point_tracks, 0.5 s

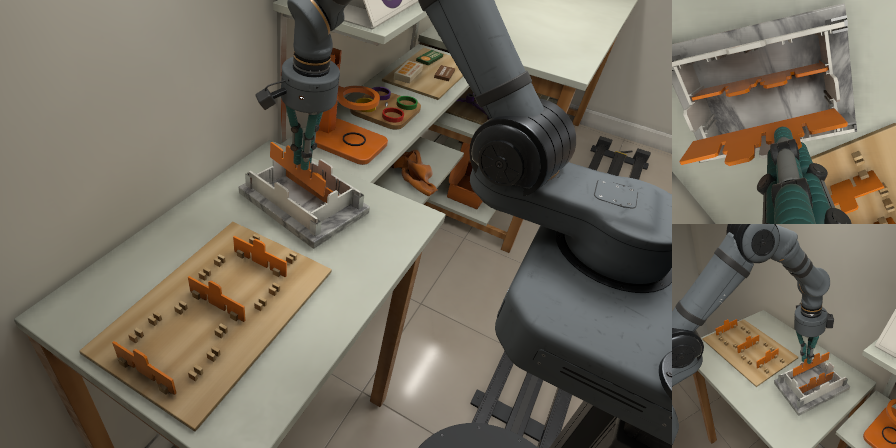R -64 -127 1036, -11 71 70, 96 25 -10, 8. Camera 1535, 7 -75 -66
0: (306.9, 106.4, 0.953)
1: (295.7, 157.1, 1.038)
2: (309.4, 160.5, 1.035)

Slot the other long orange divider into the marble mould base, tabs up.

0: (307.5, 117.5, 0.967)
1: (297.8, 167.2, 1.051)
2: (307.5, 169.7, 1.049)
